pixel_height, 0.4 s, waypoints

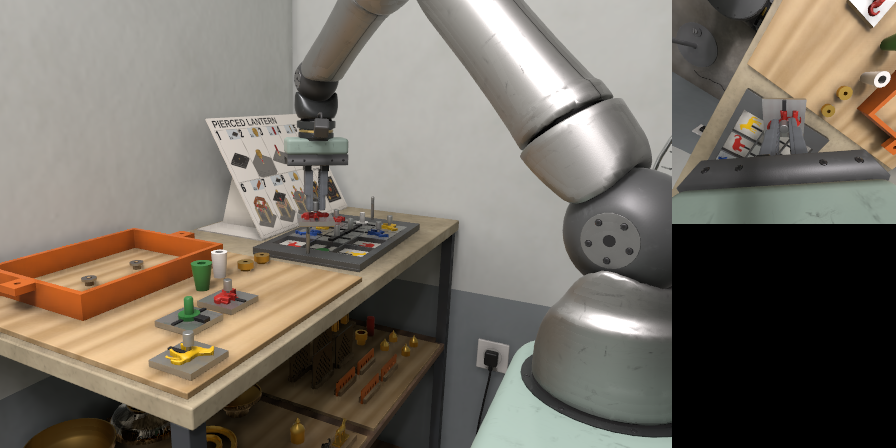R -35 202 985, 0 100 -1, -97 0 -22, 12. Base. Camera 328, 0 24 97, 100 -1 0

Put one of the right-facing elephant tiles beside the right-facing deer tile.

R331198127500570500488 B500500500
